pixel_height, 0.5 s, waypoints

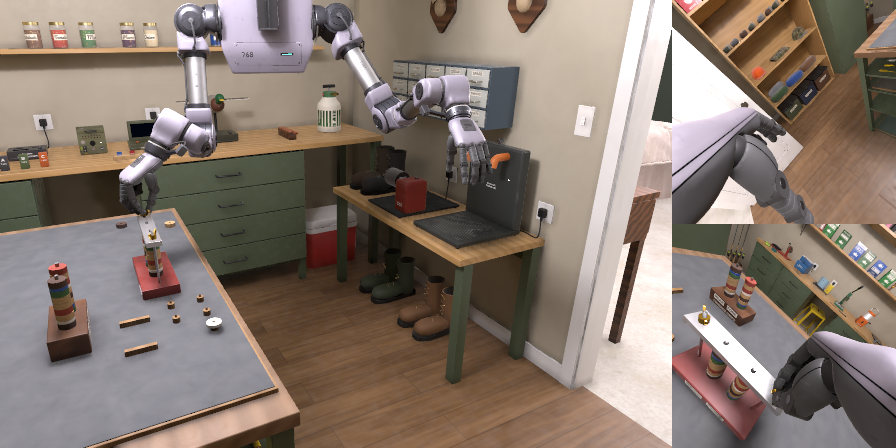R -485 410 1169, 2 100 0, -78 1 -62, 4, tips 14 35 124, 21 50 123, 5 58 125, -11 40 60, -27 38 55. L 312 330 1214, 0 100 0, -21 0 98, 96, tips 15 12 123, 26 -105 124, 5 -106 125, -16 -106 122, -40 -102 103. Base. Camera 584, 0 36 93, 100 0 0

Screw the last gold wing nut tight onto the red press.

R142206181501509501502t500499500i500501500m500501500r500500500l500500500 L458173254500500500500
